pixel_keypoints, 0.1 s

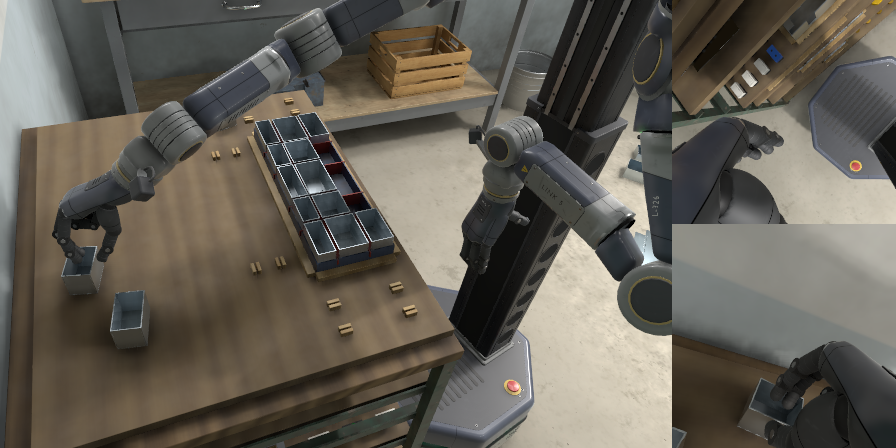R -375 44 802, -20 84 50, -97 -9 -23, 18, tips 15 31 124, 23 63 126, 7 63 126, -10 40 66, -21 39 60. L 306 31 993, 58 47 67, 75 -63 -20, 96, tips 15 12 123, 21 -106 124, 4 -106 125, -13 -107 122, -28 -104 102. Base. Camera 1576, 6 -71 -70

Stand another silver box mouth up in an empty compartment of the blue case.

R255445509266547506248545509t500505500i500494500m500494500r500500500l500500500 L634476500684494500635551500
